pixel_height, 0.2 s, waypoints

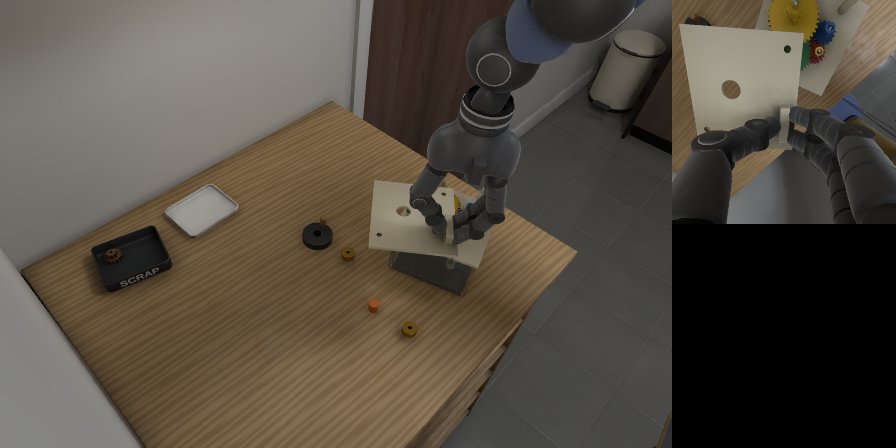R 181 531 485, -1 100 0, 99 1 -11, 6, tips 0 -15 176, 15 14 178, -15 14 178. Base. Camera 754, 2 74 67, 100 -3 0

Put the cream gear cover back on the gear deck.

R470199227501526499494t500521490i500484493m500484493 B500500500
